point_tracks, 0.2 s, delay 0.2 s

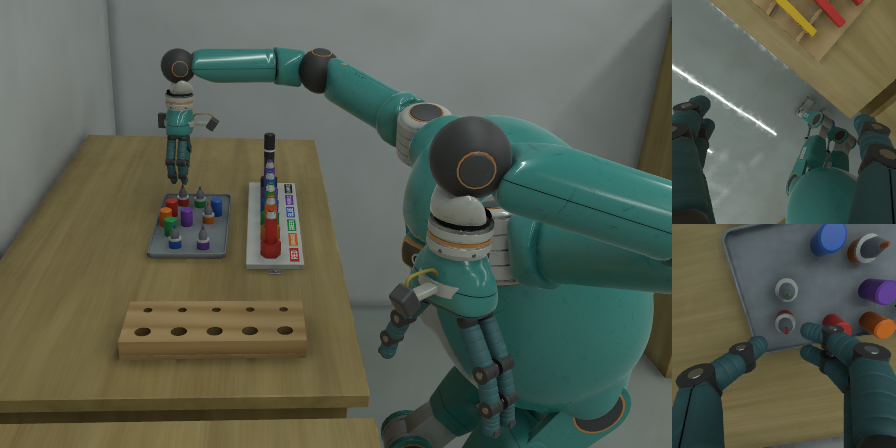R -339 -111 1631, -5 93 37, -4 37 -93, 30, tips 0 -24 145, 12 23 147, -12 23 147. L 105 156 746, -5 91 40, -65 -34 68, 126, tips 0 75 145, 12 -74 147, -12 -74 147. Base. Camera 653, 5 -91 -40
0: (179.1, 118.9, 1.586)
1: (183.3, 169.0, 1.654)
2: (178.0, 176.0, 1.608)
3: (0.000, -0.024, 0.145)
4: (0.012, 0.023, 0.147)
5: (-0.012, 0.023, 0.147)
10: (453.6, 272.2, 0.697)
11: (388.5, 345.4, 0.795)
12: (497.9, 415.5, 0.696)
13: (0.000, 0.075, 0.145)
14: (0.012, -0.074, 0.147)
15: (-0.012, -0.074, 0.147)
base: (0.000, 0.000, 0.000)

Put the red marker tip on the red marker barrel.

0: (180.1, 124.7, 1.589)
1: (184.1, 174.4, 1.657)
2: (179.1, 181.6, 1.611)
3: (0.000, -0.023, 0.145)
5: (-0.012, 0.022, 0.147)
10: (453.3, 272.4, 0.697)
11: (388.2, 345.5, 0.795)
12: (497.6, 415.7, 0.696)
